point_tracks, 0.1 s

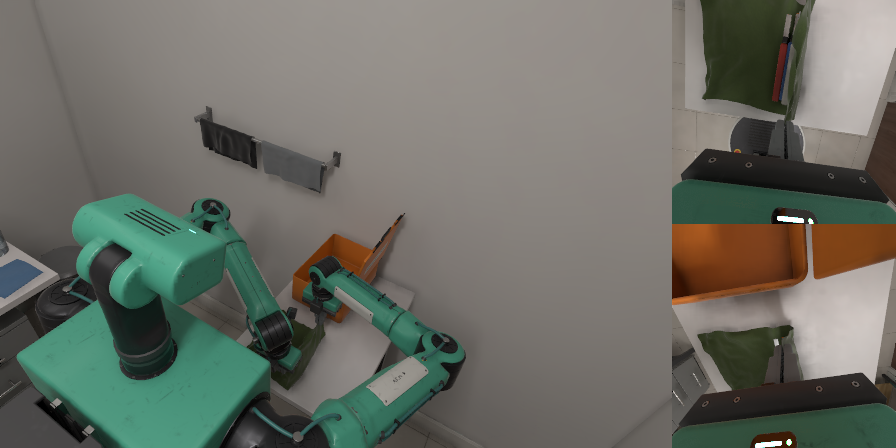R -48 293 1206, -10 78 62, 88 37 -32, 2. L -143 387 1060, -1 67 74, 87 37 -33, 2. Base. Camera 1063, 10 -79 -61
0: (322.5, 292.5, 1.132)
1: (316.2, 317.2, 1.210)
2: (322.3, 320.4, 1.203)
10: (277.2, 347.1, 0.972)
11: (285.1, 368.7, 1.057)
12: (278.5, 364.8, 1.064)
base: (0.000, 0.000, 0.000)

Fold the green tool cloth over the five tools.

0: (321.4, 292.6, 1.135)
1: (314.9, 317.2, 1.213)
2: (321.4, 320.5, 1.206)
10: (275.7, 346.9, 0.974)
11: (284.0, 368.6, 1.059)
12: (276.9, 364.4, 1.067)
